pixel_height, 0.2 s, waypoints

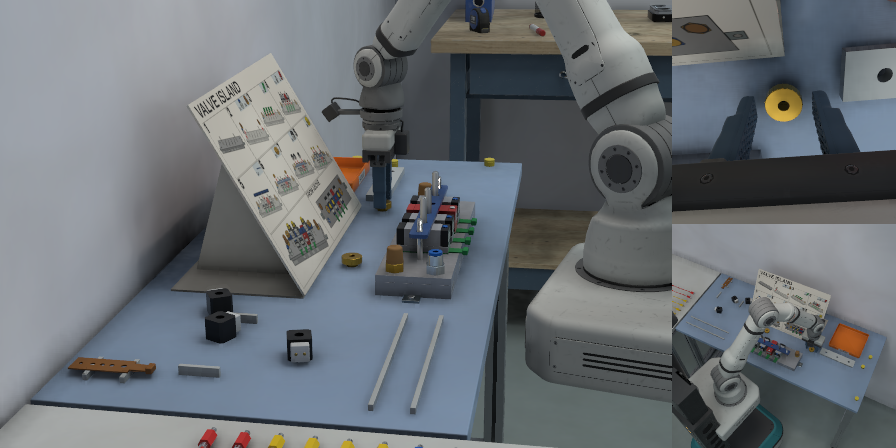R 67 542 1819, 1 100 -1, 21 0 98, 44. Camera 566, -1 31 95, 100 2 0

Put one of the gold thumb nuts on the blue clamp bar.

R381199018500500500500
